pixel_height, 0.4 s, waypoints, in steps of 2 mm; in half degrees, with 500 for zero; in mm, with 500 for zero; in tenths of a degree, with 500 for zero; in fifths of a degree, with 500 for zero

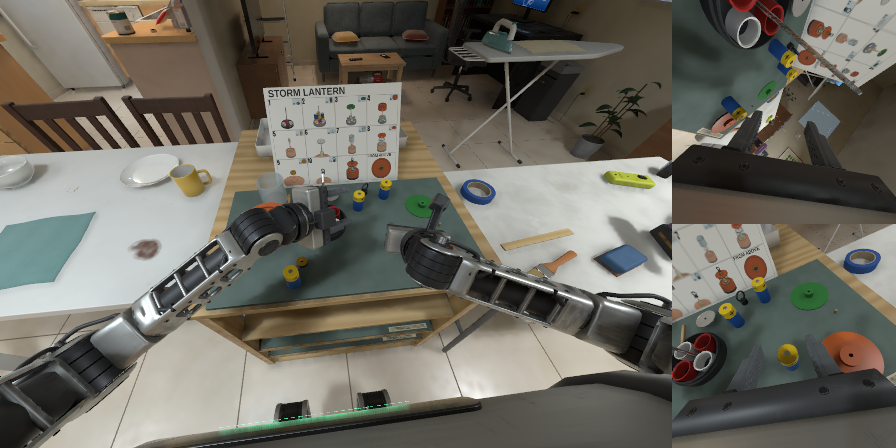R 166 420 324, 12 61 78, 99 0 -15, 59. L 19 359 339, 67 39 64, -6 -82 57, 59. Base. Head -6 51. Camera 1326, 0 78 63, 100 0 0

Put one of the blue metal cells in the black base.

R400236429 L343206484500500500500 B500500500
